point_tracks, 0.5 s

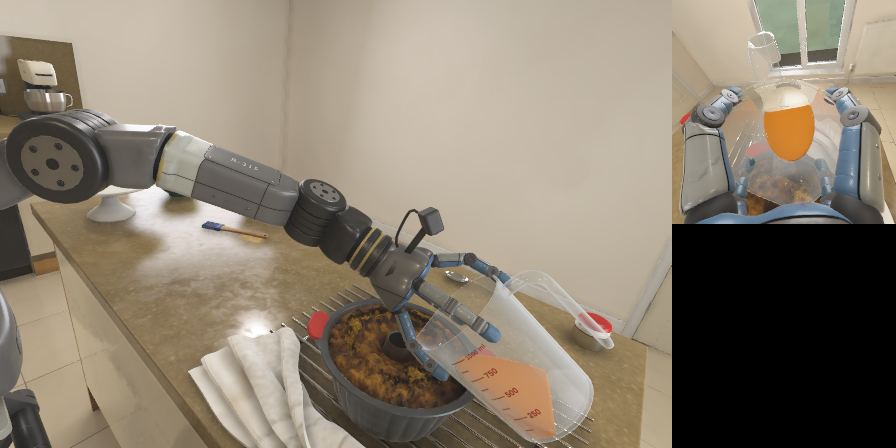R 156 115 411, 80 57 -17, -58 81 -6, 113, tips 0 -62 124, 61 0 124, 0 65 124, -61 0 124. Camera 1384, 10 -91 -39
0: (384.0, 261.8, 0.432)
1: (501.6, 275.4, 0.415)
2: (437.2, 370.4, 0.407)
3: (0.000, -0.062, 0.124)
4: (0.061, 0.000, 0.124)
5: (0.000, 0.065, 0.124)
6: (-0.061, 0.000, 0.124)

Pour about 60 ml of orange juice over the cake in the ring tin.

0: (385.2, 265.7, 0.433)
1: (499.5, 282.8, 0.415)
2: (444.0, 367.8, 0.408)
3: (-0.002, -0.030, 0.124)
4: (0.026, -0.011, 0.124)
5: (-0.012, 0.039, 0.127)
6: (-0.011, -0.010, 0.117)
